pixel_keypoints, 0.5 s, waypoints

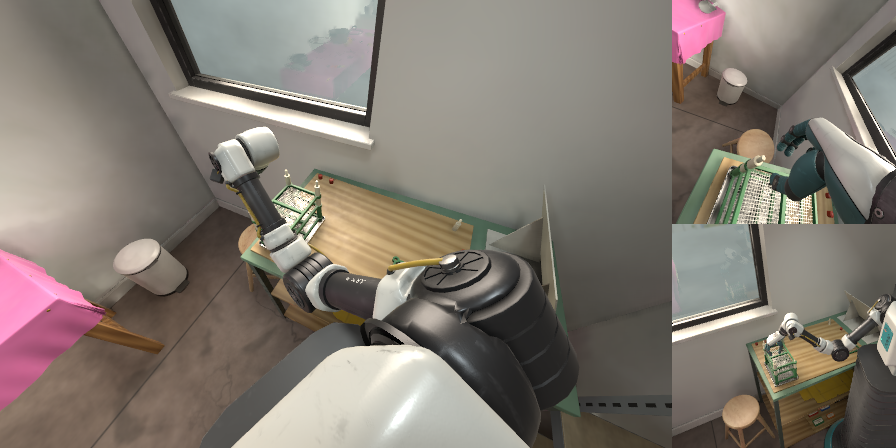R -257 -91 673, 0 61 79, -76 -51 39, 33, tips 15 22 124, 24 71 125, 6 71 125, -10 41 61, -21 39 57. Base. Head -40 52. Camera 754, 0 -62 -78

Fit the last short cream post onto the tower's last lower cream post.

R424377467438442461432422482t500500500i500500500m500500500r500500503l500500502 B500500500
